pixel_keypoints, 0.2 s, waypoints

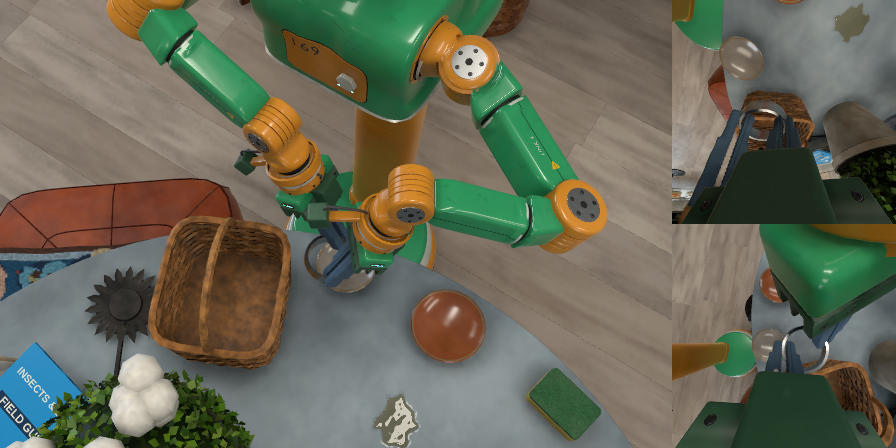R 3 19 988, 34 58 74, -48 79 -39, 6. L -4 71 963, -38 45 81, 12 89 -44, 3. Camera 1122, -1 -38 -92

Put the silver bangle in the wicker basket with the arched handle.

R470440500505510499499526501 L533518500496585501495565499
